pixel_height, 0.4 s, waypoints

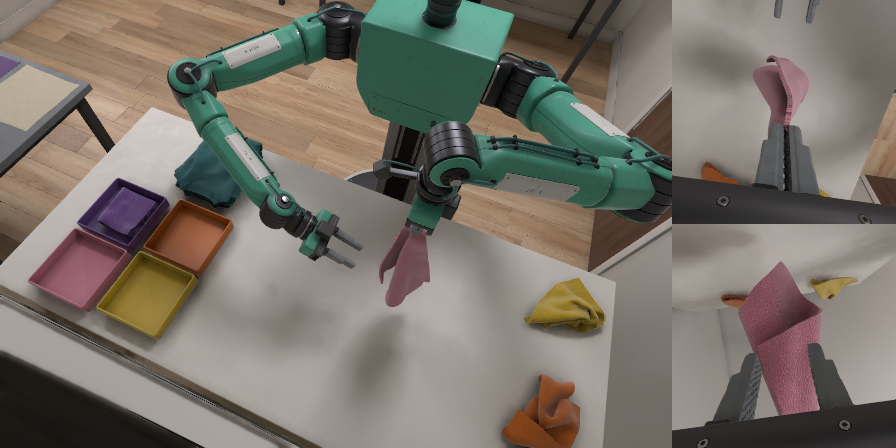R 77 862 415, 86 38 -35, 38 0 93, 40. L 180 647 373, -1 100 0, 40 0 92, 3. Base. Camera 1049, 3 86 50, 100 -4 0

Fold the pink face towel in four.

R346250192500500500500 L417226403500500500501
